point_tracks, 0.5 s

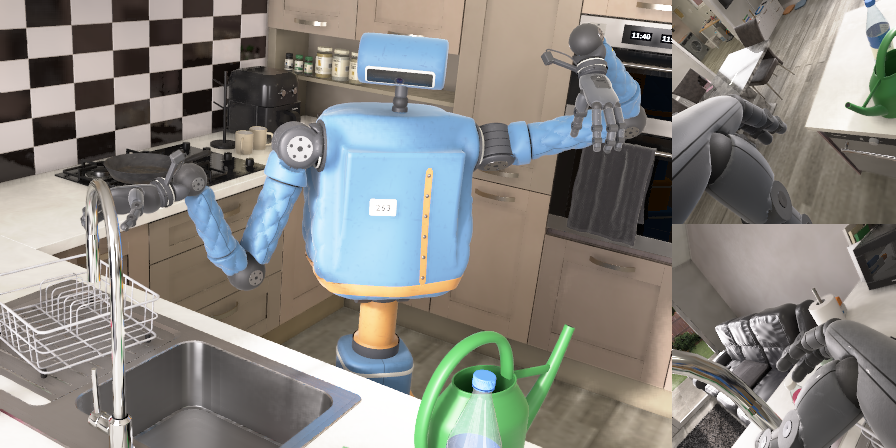R -456 -4 1602, -19 62 -76, -98 -14 14, 62, tips 16 7 123, 27 86 124, 6 86 125, -16 86 121. L 538 -182 1718, -7 94 34, -22 -34 91, 96, tips 17 13 122, 29 -106 123, 6 -107 125, -18 -107 121. Camera 935, 7 -94 -34
0: (129.3, 185.9, 1.694)
1: (125.4, 223.8, 1.596)
2: (86.4, 218.1, 1.608)
3: (0.016, 0.007, 0.123)
4: (0.027, 0.086, 0.124)
5: (0.006, 0.086, 0.125)
6: (-0.016, 0.086, 0.121)
10: (597.3, 81.3, 1.678)
11: (574.0, 131.0, 1.771)
12: (601.7, 144.4, 1.666)
13: (0.017, 0.013, 0.122)
14: (0.029, -0.106, 0.123)
15: (0.006, -0.107, 0.125)
16: (-0.018, -0.107, 0.121)

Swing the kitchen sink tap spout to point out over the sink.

0: (118.2, 203.2, 1.654)
1: (112.2, 242.5, 1.556)
2: (72.9, 236.9, 1.569)
3: (0.017, 0.007, 0.123)
6: (-0.017, 0.086, 0.121)
10: (597.2, 81.4, 1.678)
11: (573.9, 131.1, 1.771)
12: (601.6, 144.5, 1.666)
